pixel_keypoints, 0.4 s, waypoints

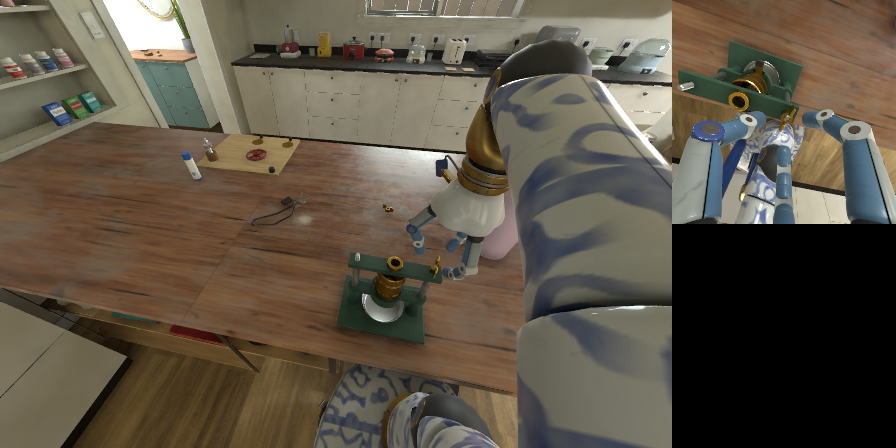R 180 52 392, -1 70 71, 91 30 -28, 48, tips 0 -32 146, 28 16 146, -27 15 146. Base. Head 11 46. Camera 557, 0 -70 -72

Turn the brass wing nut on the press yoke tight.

R632470519585539514622557516t500504500i497498500m503499500 B500500500
